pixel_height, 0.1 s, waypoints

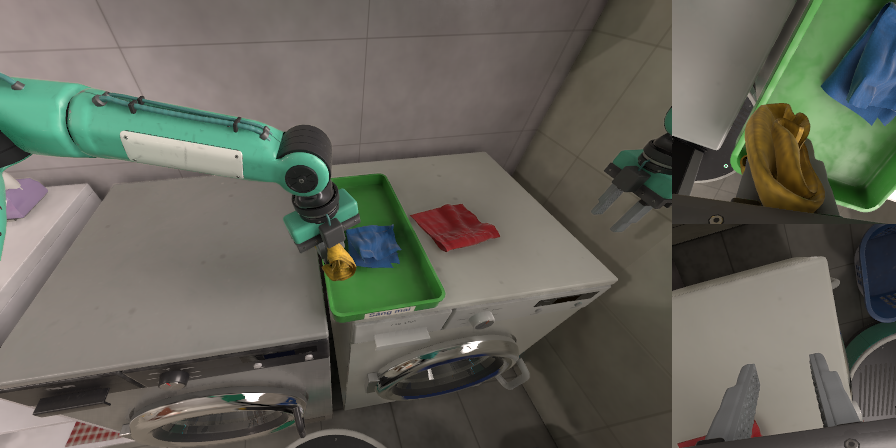R 547 376 393, 0 100 0, 8 0 -100, 40. L -6 398 314, 17 99 3, 87 -16 47, 17. Base. Head 0 45. Camera 510, 0 71 71, 100 0 0

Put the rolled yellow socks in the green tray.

R609216134 L358257104505523497498 B500500500 E502500
